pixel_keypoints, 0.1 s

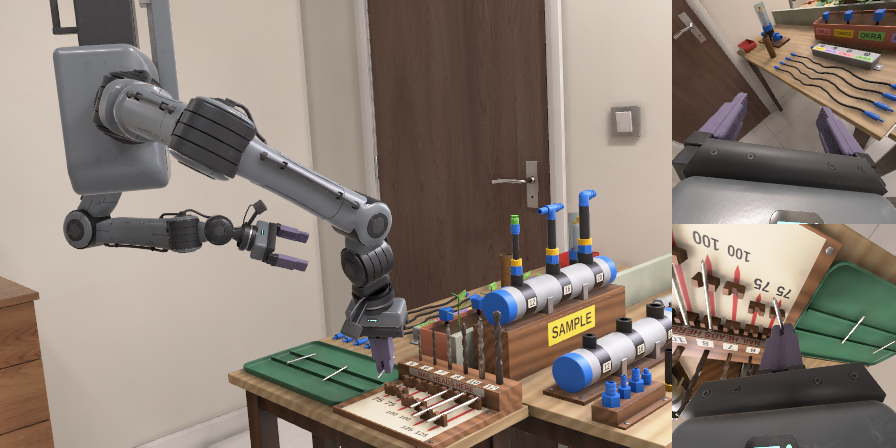R 86 243 1301, 17 88 44, -94 2 33, 3. L -81 65 1808, 95 25 21, 1 62 -78, 94. Base. Camera 1294, -7 -99 -15

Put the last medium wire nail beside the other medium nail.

R548627483569716478560713480 L418521500 B500500500
